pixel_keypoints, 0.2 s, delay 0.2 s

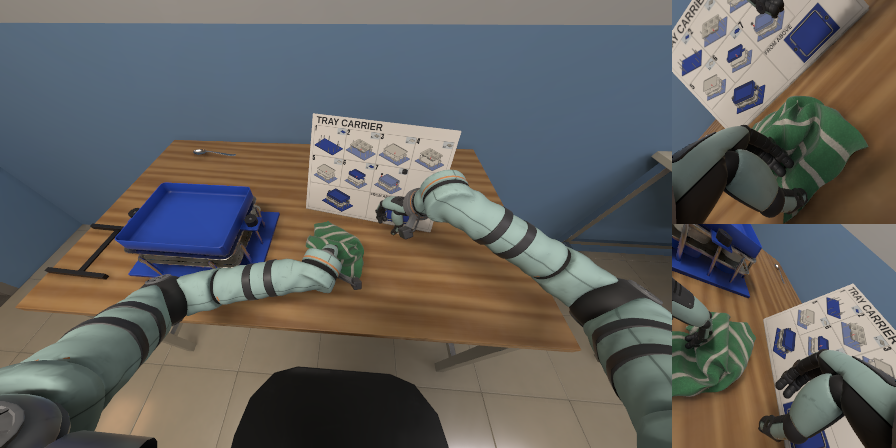R 132 3 574, 1 62 78, -51 -67 54, 32, tips 12 17 105, 18 62 105, 3 62 105. L -12 120 629, 1 60 80, -7 79 -60, 25, tips 13 -21 104, 18 -58 105, 3 -58 105. Base. Head 4 44. Camera 582, -1 -62 -78

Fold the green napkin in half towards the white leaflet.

R560449499558513495543489503t500500500i500500500m500500500 L493530512494572514495555506t500496500i500505500m500505500 B500500500 E499500
